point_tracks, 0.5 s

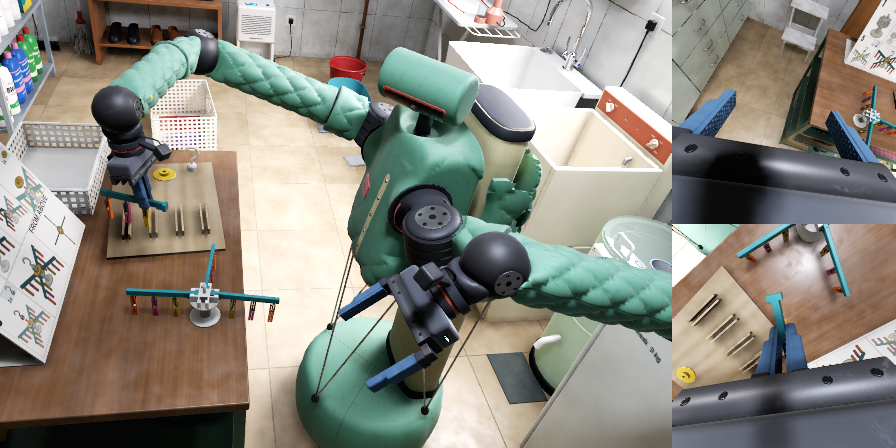R -402 -49 1130, 4 80 60, -18 60 -78, 7. L 35 166 732, -83 54 15, -29 -64 71, 110. Base. Camera 1770, 13 -77 -62
0: (129.1, 149.7, 1.058)
1: (147.5, 196.2, 1.140)
2: (141.7, 203.3, 1.119)
10: (436.0, 299.0, 0.714)
11: (346.3, 308.6, 0.778)
12: (377.2, 385.2, 0.685)
base: (0.000, 0.000, 0.000)

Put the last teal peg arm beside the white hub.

0: (138.8, 163.2, 1.025)
1: (155.2, 208.5, 1.111)
2: (154.7, 214.5, 1.096)
10: (436.0, 299.0, 0.714)
11: (346.3, 308.6, 0.778)
12: (377.1, 385.2, 0.686)
